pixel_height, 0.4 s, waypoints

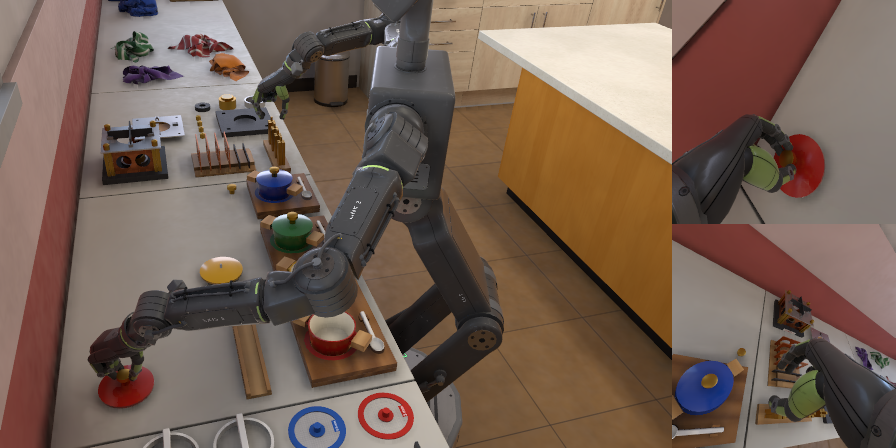R -153 707 1590, 1 100 -1, -100 1 10, 42, tips 15 18 124, 23 75 125, 6 76 125, -10 40 66, -22 39 60. L -366 891 783, 0 100 0, 95 0 -30, 18, tips 15 -30 124, 24 -62 124, 6 -64 124, -10 -43 56, -22 -41 51. Base. Camera 936, 2 56 83, 100 -4 0

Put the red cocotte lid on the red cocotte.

R271113229500499500501t500500500i500501500m500501500r500501499l500500500 L125375035500507499485t501469487i498514495m500515494r500500500l500500501 B500500500
